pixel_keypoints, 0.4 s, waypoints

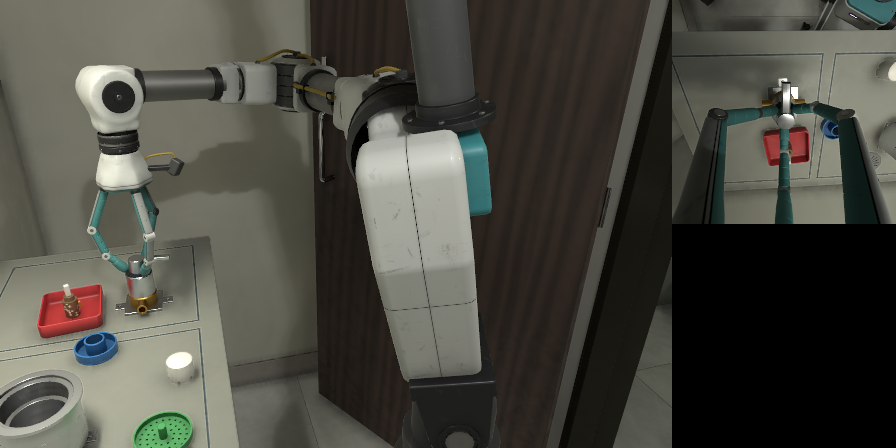R -340 70 929, -1 92 39, -27 38 -89, 26, tips 0 -17 197, 18 10 199, -18 11 198. Base. Camera 548, 0 -90 -44

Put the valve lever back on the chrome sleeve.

R291448491312535501290559482t500487501i510505500m490505501 B500500500
